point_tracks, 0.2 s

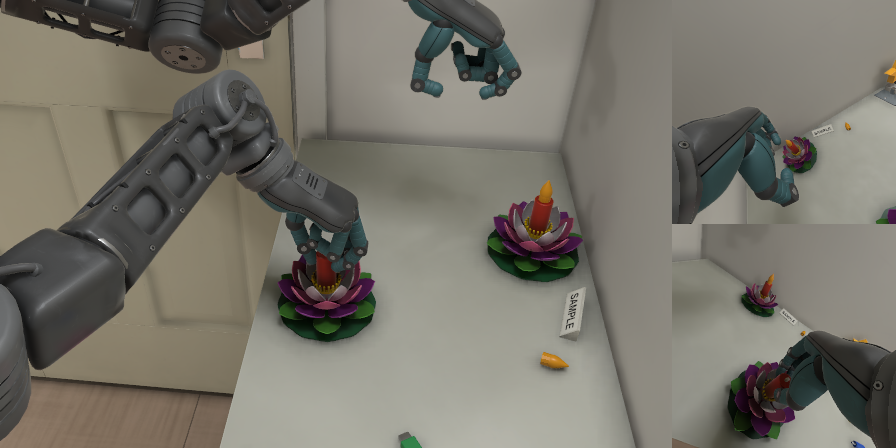R -13 39 831, 0 76 65, 99 11 -13, 16, tips 14 32 123, 24 62 125, 6 63 124, -10 43 56. L 143 -144 800, -1 80 60, -99 -7 8, 25, tips 16 -19 107, 16 -75 107, 6 -43 74, -10 -40 66. Base. Camera 647, 0 -77 -64
0: (322.9, 174.3, 0.753)
1: (309.6, 253.4, 0.833)
2: (338.7, 256.9, 0.828)
3: (0.014, 0.032, 0.123)
4: (0.024, 0.062, 0.125)
5: (0.006, 0.063, 0.124)
6: (-0.010, 0.043, 0.056)
10: (471.5, -4.9, 0.729)
11: (439.3, 97.7, 0.802)
12: (478.4, 99.7, 0.799)
13: (0.016, -0.019, 0.107)
14: (0.016, -0.075, 0.107)
15: (0.006, -0.043, 0.074)
16: (-0.010, -0.040, 0.066)
base: (0.000, 0.000, 0.000)

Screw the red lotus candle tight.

0: (323.6, 179.1, 0.758)
1: (318.4, 255.9, 0.840)
2: (331.2, 263.4, 0.830)
3: (0.018, 0.054, 0.116)
4: (0.022, 0.053, 0.122)
5: (0.005, 0.054, 0.121)
10: (471.4, -5.3, 0.729)
11: (439.2, 97.3, 0.802)
12: (478.4, 99.3, 0.799)
13: (0.016, -0.020, 0.107)
15: (0.006, -0.044, 0.074)
16: (-0.010, -0.040, 0.065)
